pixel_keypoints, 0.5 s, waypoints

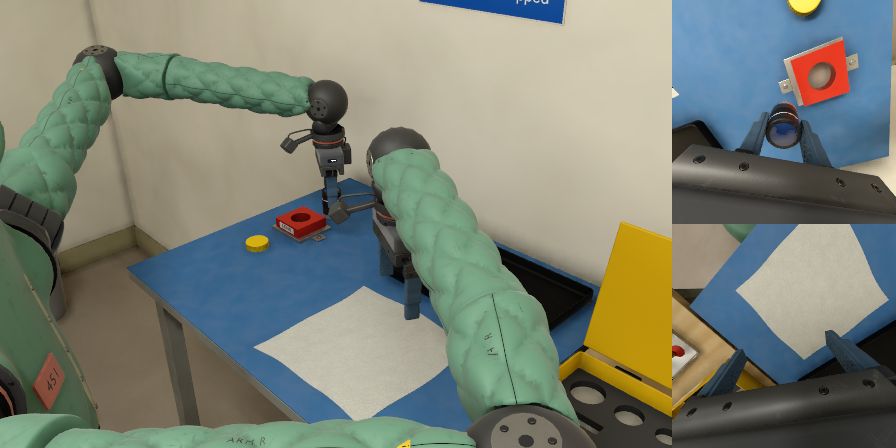R 94 96 1027, 4 88 47, -23 -45 86, 110. L -10 -58 1459, 5 88 48, -13 -47 87, 41. Base. Camera 739, -4 -88 -48

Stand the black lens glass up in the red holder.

R561488501 L461374521464444517466459525 B500500500
